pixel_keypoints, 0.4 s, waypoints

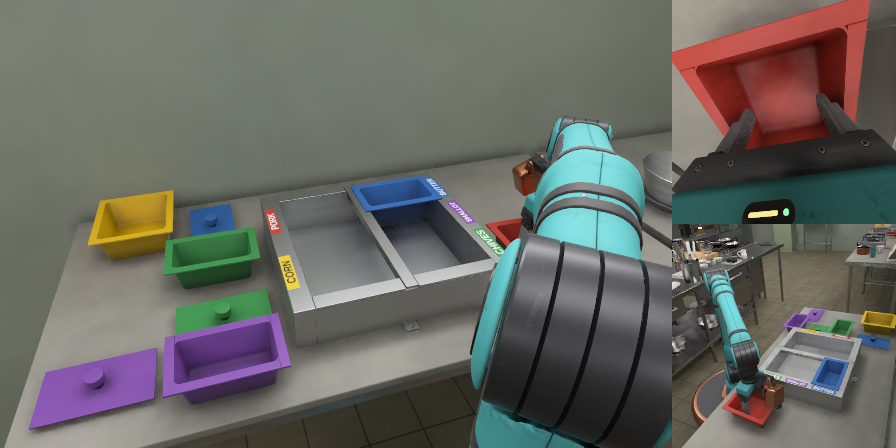R 409 48 865, 1 82 57, -97 15 -19, 86. Camera 585, -1 -82 -57

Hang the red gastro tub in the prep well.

R721463506732532508675547503
